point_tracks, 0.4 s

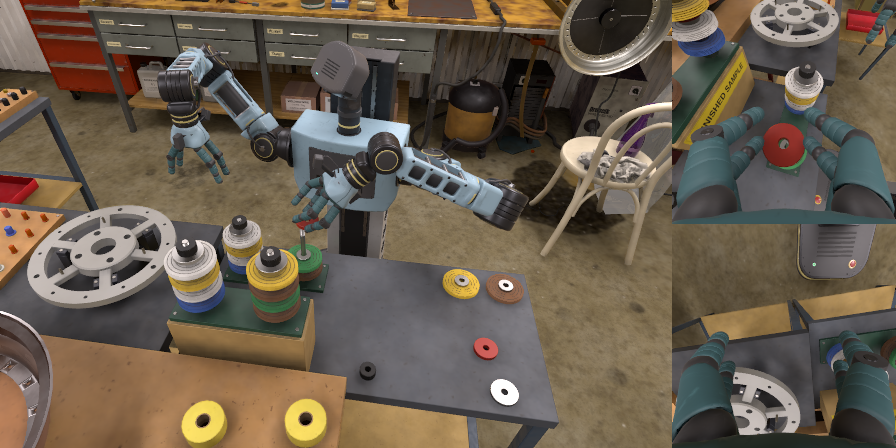R -346 -136 1084, 0 74 67, 96 20 -21, 112, tips 19 -66 131, 19 66 131, -19 66 131, -19 -66 131. L -71 -22 936, -76 53 37, -11 -67 74, 40, tips 19 28 131, 19 -28 131, -19 -30 131, -19 30 131. Base. Camera 1610, 1 -74 -67
0: (186.6, 126.3, 1.004)
1: (174.4, 164.5, 1.098)
2: (221.0, 173.4, 1.070)
3: (0.019, -0.066, 0.131)
4: (0.019, 0.066, 0.131)
5: (-0.019, 0.066, 0.131)
6: (-0.019, -0.066, 0.131)
10: (344.9, 181.1, 0.892)
11: (301.6, 203.8, 0.958)
12: (303.1, 221.9, 0.914)
13: (0.019, 0.028, 0.131)
14: (0.019, -0.028, 0.131)
15: (-0.019, -0.030, 0.131)
16: (-0.019, 0.030, 0.131)
base: (0.000, 0.000, 0.000)

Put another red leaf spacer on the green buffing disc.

0: (186.7, 126.2, 1.004)
1: (174.5, 164.5, 1.098)
2: (221.1, 173.4, 1.070)
10: (338.2, 183.7, 0.903)
11: (295.7, 205.5, 0.970)
12: (296.5, 223.4, 0.925)
15: (-0.019, -0.018, 0.129)
16: (-0.019, 0.019, 0.129)
